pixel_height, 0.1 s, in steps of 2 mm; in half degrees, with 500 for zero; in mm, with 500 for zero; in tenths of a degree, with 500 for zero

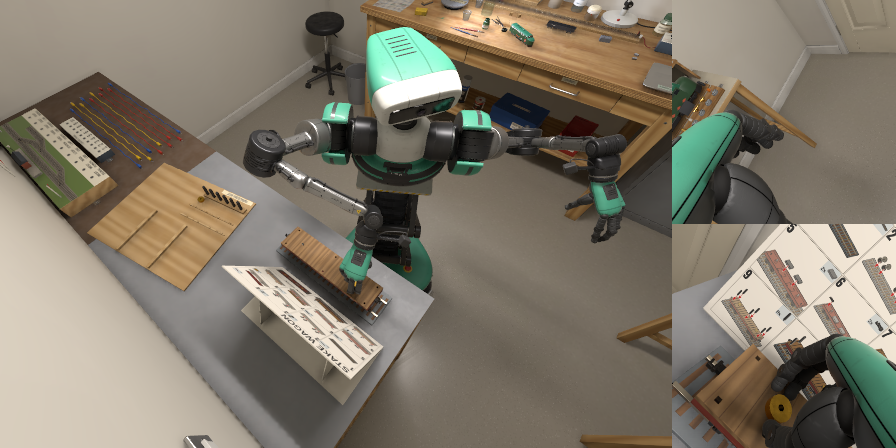R 21 890 369, -3 100 -4, -44 -5 -90, 27, tips 15 27 124, 24 68 125, 6 68 126, -10 41 59, -22 41 54. L 669 797 502, 0 100 0, -28 -1 96, 96, tips 15 12 123, 21 -106 124, 4 -106 125, -13 -107 122, -28 -104 102. Base. Camera 1826, -5 84 55, 100 5 0

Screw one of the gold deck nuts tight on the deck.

R358282468500439499501t500499500i500500500m500499500r500499505l500500503 L581221515500500500500 B500500500
